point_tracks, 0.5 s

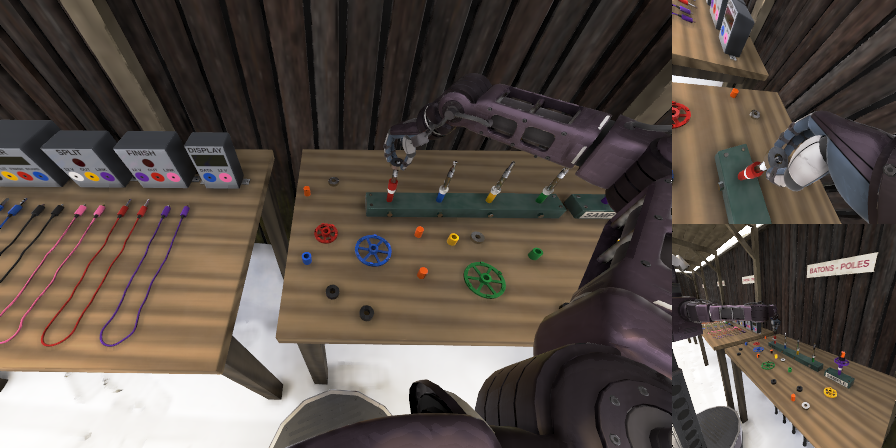R 139 -143 612, 0 62 79, -56 -65 51, 24, tips 13 19 104, 20 56 106, 5 55 105, -9 36 47, -18 35 43. Base. Camera 558, 0 -62 -79
0: (407.5, 109.3, 0.518)
1: (403.2, 164.8, 0.601)
2: (390.0, 154.5, 0.624)
3: (0.013, 0.019, 0.104)
4: (0.020, 0.056, 0.106)
5: (0.005, 0.055, 0.105)
6: (-0.009, 0.036, 0.047)
7: (-0.018, 0.035, 0.043)
base: (0.000, 0.000, 0.000)

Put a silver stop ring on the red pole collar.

0: (406.4, 115.8, 0.529)
1: (399.9, 167.6, 0.616)
2: (391.5, 160.9, 0.630)
3: (0.014, 0.032, 0.101)
4: (0.019, 0.048, 0.104)
5: (0.005, 0.050, 0.103)
7: (-0.018, 0.034, 0.043)
